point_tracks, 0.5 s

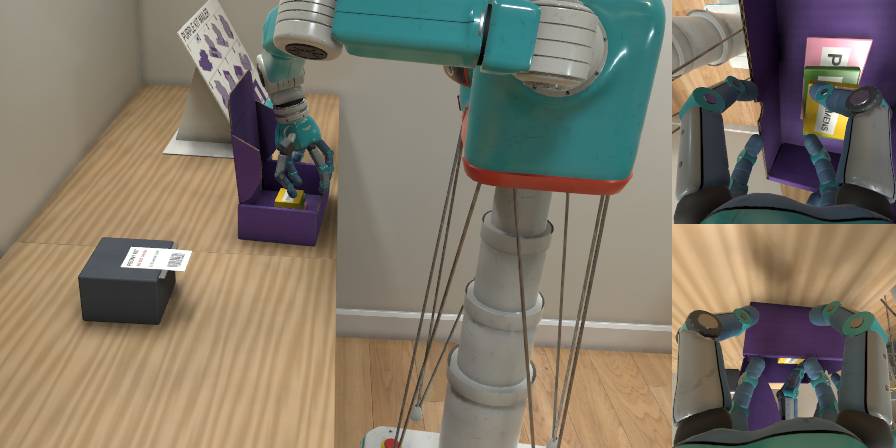R -106 -133 1524, -2 100 -6, 76 -3 -65, 62, tips 0 -37 123, 38 0 123, 0 38 124, -37 0 124. L -48 -74 1402, 22 89 41, -77 42 -49, 62, tips 0 38 123, 38 0 123, 0 -38 123, -38 0 123. Base. Camera 1433, 6 -89 -45
0: (282.9, 95.7, 1.531)
1: (266.9, 157.4, 1.550)
2: (296.4, 154.0, 1.497)
3: (0.000, -0.037, 0.123)
4: (0.038, 0.000, 0.123)
5: (0.000, 0.038, 0.124)
6: (-0.037, 0.000, 0.124)
10: (292.8, 120.3, 1.353)
11: (290.7, 191.3, 1.382)
12: (326.1, 173.7, 1.422)
13: (0.000, 0.038, 0.123)
14: (0.038, 0.000, 0.123)
15: (0.000, -0.038, 0.123)
16: (-0.038, 0.000, 0.123)
base: (0.000, 0.000, 0.000)

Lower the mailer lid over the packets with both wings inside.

0: (281.6, 103.1, 1.531)
1: (266.7, 165.0, 1.552)
2: (296.5, 161.6, 1.499)
3: (0.000, -0.038, 0.123)
6: (-0.044, 0.000, 0.125)
10: (294.0, 126.8, 1.357)
11: (289.8, 197.9, 1.385)
12: (326.7, 179.8, 1.428)
13: (0.000, 0.038, 0.124)
14: (0.037, 0.000, 0.125)
15: (0.000, -0.042, 0.124)
16: (-0.038, 0.000, 0.124)
